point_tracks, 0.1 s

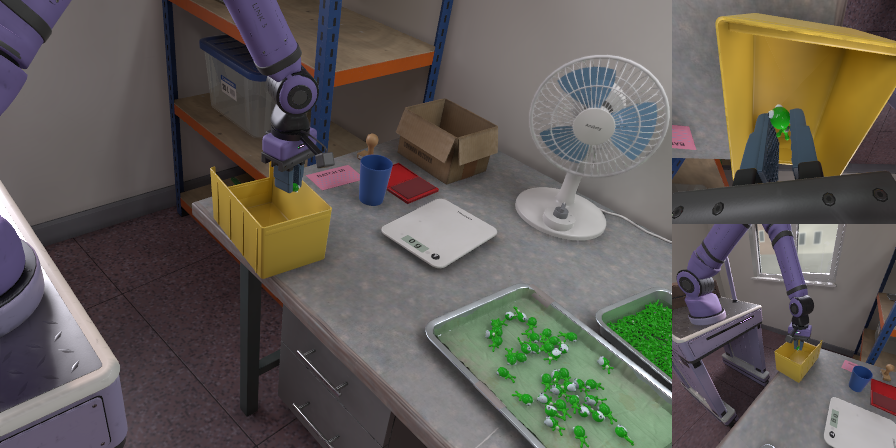R -91 -81 1126, -8 81 58, -62 41 -67, 14. Camera 746, 9 -81 -57
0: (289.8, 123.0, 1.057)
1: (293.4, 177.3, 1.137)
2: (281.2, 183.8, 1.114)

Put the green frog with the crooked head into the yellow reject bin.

0: (278.5, 118.9, 1.071)
1: (280.7, 174.5, 1.146)
2: (272.6, 177.6, 1.134)
